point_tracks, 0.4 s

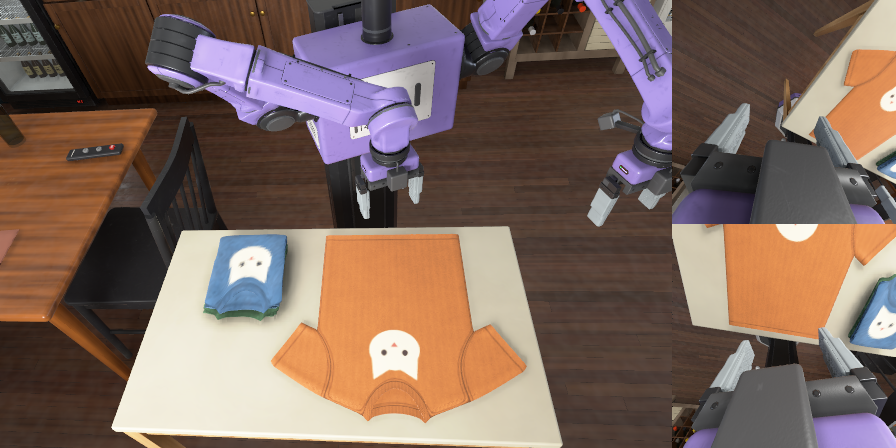R 106 -43 879, 9 64 76, -95 29 -13, 94. L 500 -29 777, 9 64 76, -95 29 -13, 94. Base. Camera 894, -9 -64 -76
0: (388.5, 155.3, 0.788)
1: (415.2, 193.1, 0.887)
2: (361.4, 209.7, 0.872)
10: (653.1, 154.2, 0.685)
11: (593.5, 216.0, 0.769)
12: (649.8, 197.2, 0.784)
base: (0.000, 0.000, 0.000)

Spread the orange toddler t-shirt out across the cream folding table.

0: (388.0, 154.9, 0.788)
1: (414.7, 192.8, 0.887)
2: (360.9, 209.4, 0.872)
10: (652.6, 153.7, 0.685)
11: (593.1, 215.5, 0.769)
12: (649.5, 196.7, 0.784)
base: (0.016, -0.002, -0.223)
